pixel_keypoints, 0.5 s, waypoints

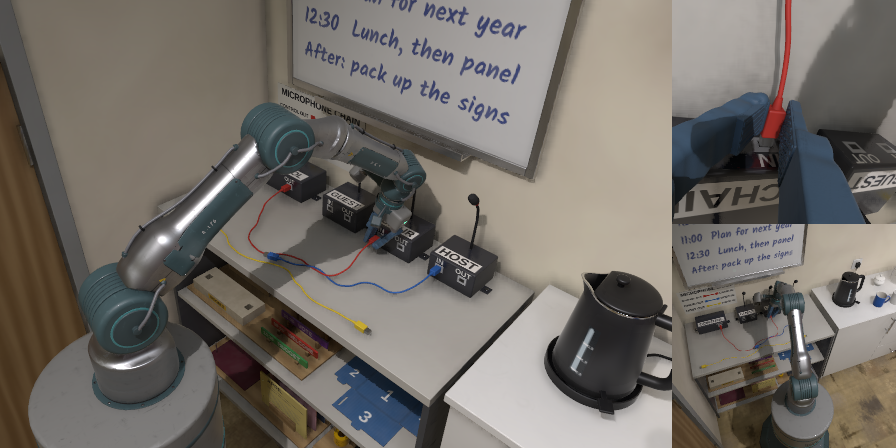R 91 37 1447, -28 64 72, -68 -66 32, 15. Base. Camera 1663, 3 -82 -57

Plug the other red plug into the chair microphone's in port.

R553471508540519509535511506 B500500500
